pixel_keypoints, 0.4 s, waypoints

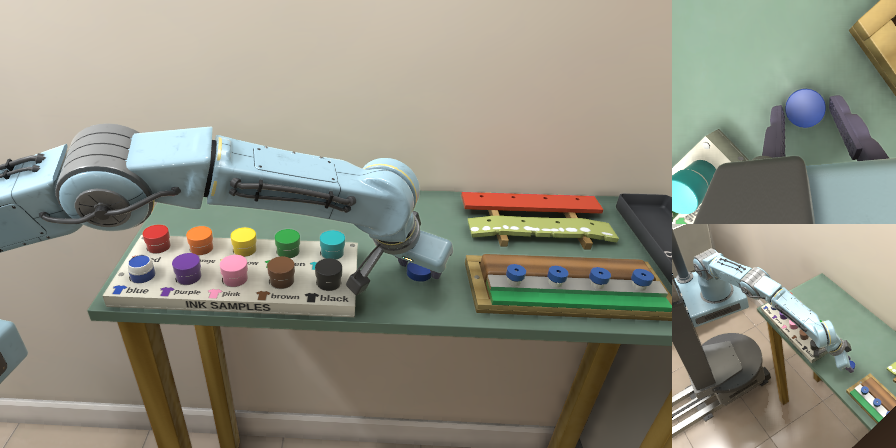R 113 58 832, 28 48 83, 83 31 -46, 46. Base. Camera 535, 0 -83 -56

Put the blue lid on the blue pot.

R555503503554546500586565505
